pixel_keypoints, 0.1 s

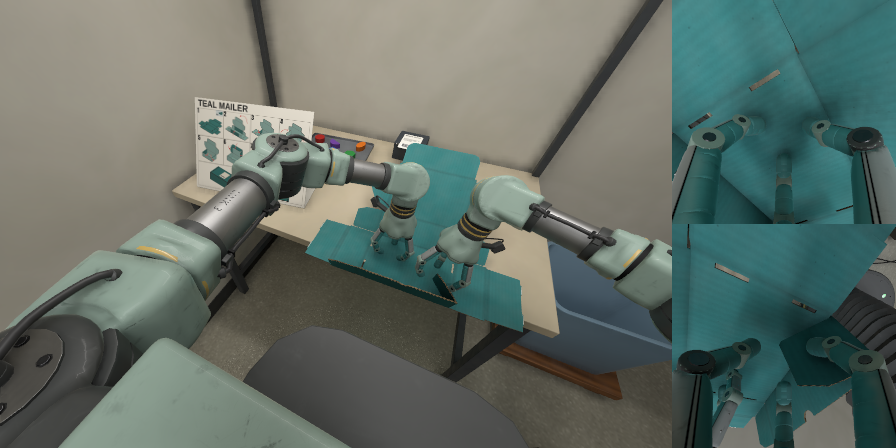R 243 121 624, -21 71 67, -46 53 -71, 55, tips 0 -36 147, 31 17 147, -31 18 147. L 158 71 726, 0 69 73, 41 -66 63, 44, tips 0 30 147, 26 -15 147, -26 -15 146. Base. Camera 594, 0 -69 -73

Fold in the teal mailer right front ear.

R610531516585568502584597502i498500500m500500500 L559500520556527527548560508t500500500i518490505m483497504 B500500500
